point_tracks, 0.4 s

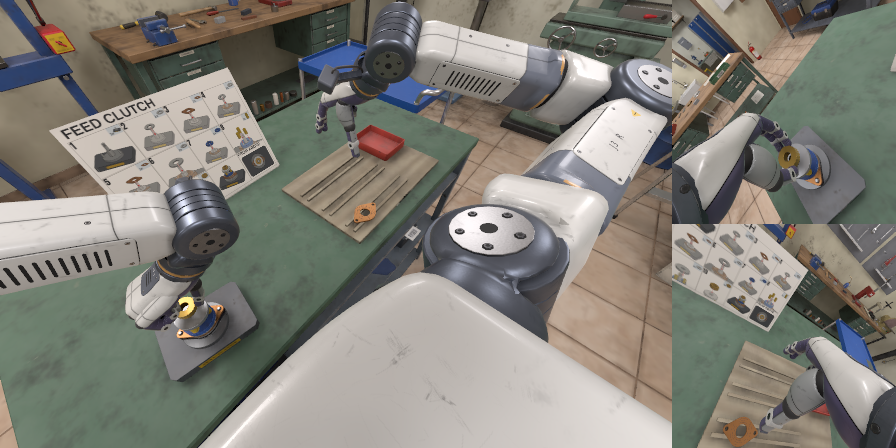R 4 -184 552, 0 62 78, -62 -62 49, 96, tips 15 -12 123, 23 106 124, 6 106 125, -10 40 66, -21 39 60. L -259 139 431, 0 62 78, 91 -33 26, 29, tips 16 -24 125, 23 -68 125, 6 -68 126, -10 -43 56, -22 -42 51. Base. Camera 549, 0 -62 -78
0: (337.0, 78.9, 0.458)
1: (354.2, 150.7, 0.523)
2: (320.9, 126.3, 0.580)
3: (0.015, -0.012, 0.123)
4: (0.023, 0.106, 0.124)
5: (0.006, 0.106, 0.125)
6: (-0.010, 0.040, 0.066)
7: (-0.021, 0.039, 0.060)
10: (139.2, 271.8, 0.337)
11: (197.0, 299.5, 0.437)
12: (166.0, 311.5, 0.424)
13: (0.016, -0.024, 0.125)
14: (0.023, -0.068, 0.125)
15: (0.006, -0.068, 0.126)
16: (-0.010, -0.043, 0.056)
17: (-0.022, -0.042, 0.051)
base: (0.000, 0.000, 0.000)

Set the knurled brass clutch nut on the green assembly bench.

0: (337.1, 78.9, 0.458)
1: (354.3, 150.6, 0.523)
2: (321.0, 126.3, 0.580)
5: (0.005, 0.106, 0.125)
10: (105.5, 266.1, 0.322)
11: (168.1, 299.0, 0.420)
12: (145.6, 305.3, 0.413)
13: (0.016, -0.038, 0.122)
14: (0.022, -0.061, 0.123)
15: (0.006, -0.061, 0.124)
16: (-0.010, -0.043, 0.055)
